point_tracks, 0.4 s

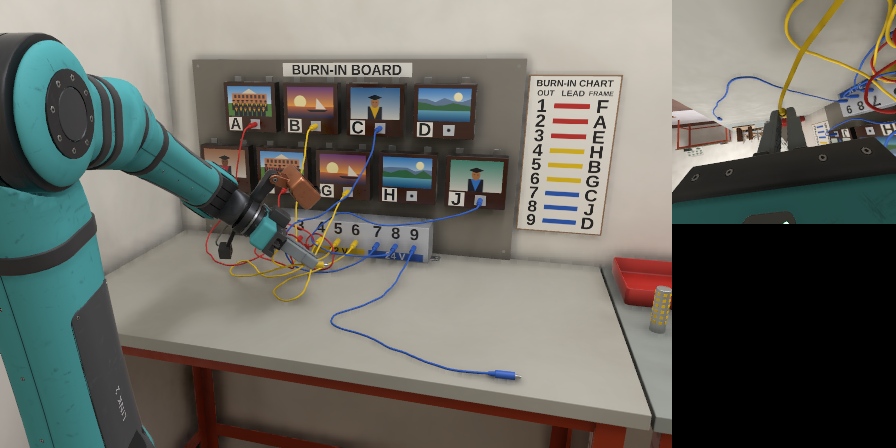R -48 66 1055, 78 56 28, -12 -29 95, 9. Camera 1277, -1 -95 -30
0: (255.9, 222.2, 1.021)
1: (309.7, 261.7, 1.041)
2: (308.4, 256.1, 1.068)

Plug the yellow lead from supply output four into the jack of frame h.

0: (315.1, 171.7, 1.016)
1: (356.1, 214.4, 1.072)
2: (350.6, 211.9, 1.089)
